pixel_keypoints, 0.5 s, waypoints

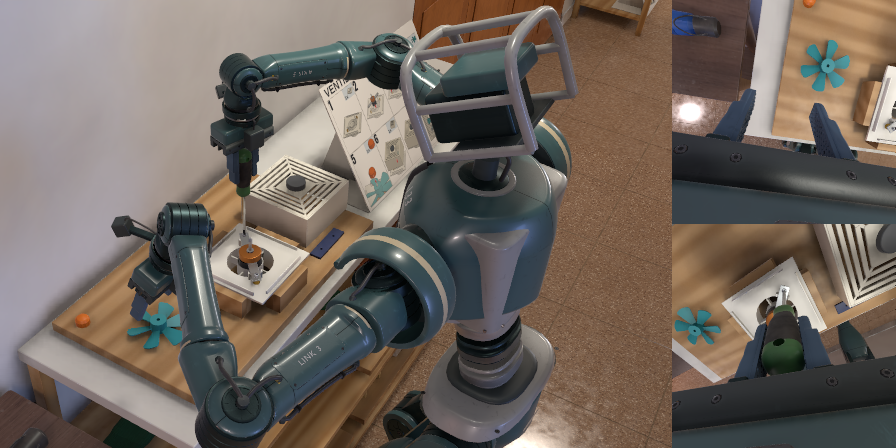R -175 -97 1647, -5 77 63, 73 -40 55, 31. L -293 121 1395, -37 57 73, 53 -52 67, 60. Base. Camera 1220, 6 -77 -63

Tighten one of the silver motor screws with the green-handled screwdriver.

R406343501398430502415416501 L334550500 B500500500
